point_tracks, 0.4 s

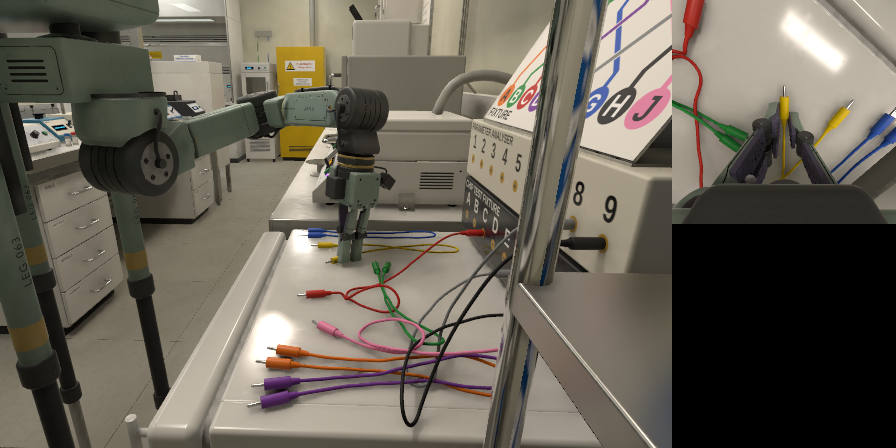R 19 48 733, -9 96 28, -53 -28 80, 11. Base. Camera 309, 0 -94 -33
0: (352.4, 184.2, 0.700)
1: (350.4, 252.4, 0.721)
2: (341.1, 246.8, 0.745)
base: (0.000, 0.000, 0.000)

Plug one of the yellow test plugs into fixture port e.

0: (357.1, 153.7, 0.675)
1: (354.2, 224.5, 0.700)
2: (346.8, 221.5, 0.715)
